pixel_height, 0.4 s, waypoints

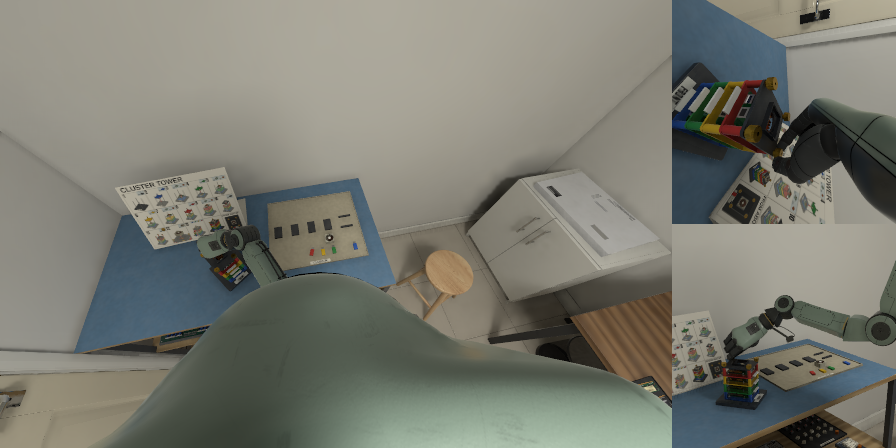R -462 785 407, -35 69 63, -88 0 -48, 2, tips 20 40 148, 24 70 150, 8 53 85, -13 48 76. Base. Camera 941, 0 85 53, 100 0 0

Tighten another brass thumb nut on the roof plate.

R218241156500526499498t503527489i502472488m500500493r500501495 B500500499
